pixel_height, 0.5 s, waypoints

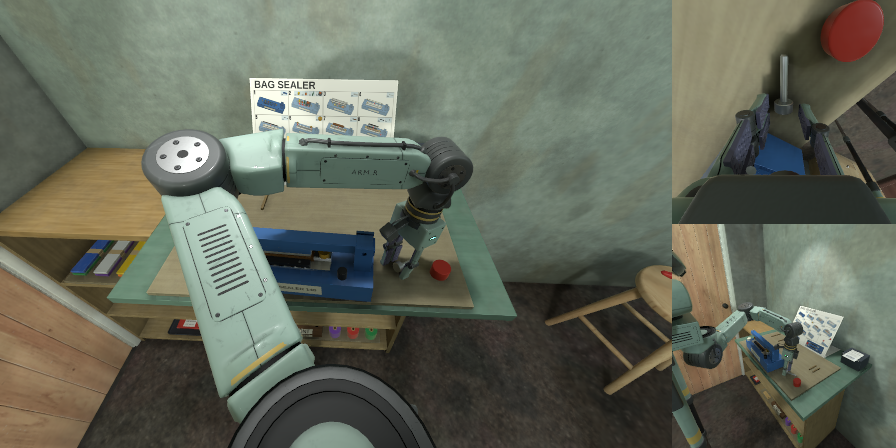R 137 477 331, -13 99 -8, 52 0 -86, 38. Base. Camera 517, 0 73 69, 100 0 0

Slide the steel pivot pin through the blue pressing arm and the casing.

R397264036500499500478 B500500500
